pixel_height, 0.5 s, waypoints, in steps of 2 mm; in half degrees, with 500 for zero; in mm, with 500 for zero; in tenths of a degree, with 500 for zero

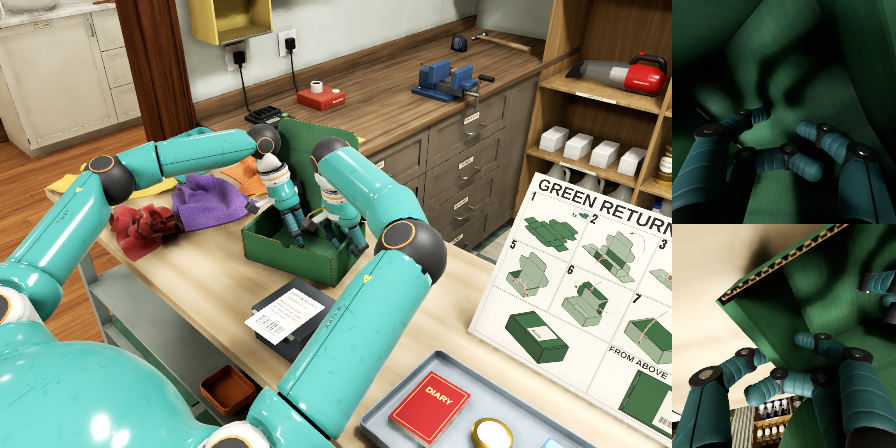R 11 640 889, 11 97 23, -61 -11 78, 0, tips 0 -17 136, 12 19 144, -12 -22 97. L -92 678 968, 27 96 -10, -38 21 90, 5, tips 0 22 139, 12 -22 146, -12 22 97. Base. Camera 1555, -1 55 83, 100 2 0

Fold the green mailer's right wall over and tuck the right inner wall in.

R346245457480506486505t500505503i500521504m500500501 L300244432501500501497t500497498i500501503m500500500 B500500500
